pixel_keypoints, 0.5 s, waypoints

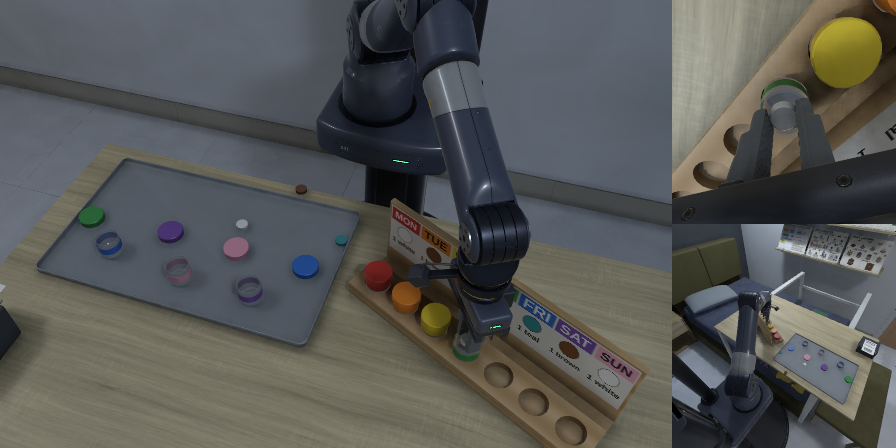R 194 163 940, 2 68 73, -22 -71 67, 21. Base. Camera 871, -1 -68 -74

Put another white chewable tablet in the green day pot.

R643590500638689494624641505 B500500500
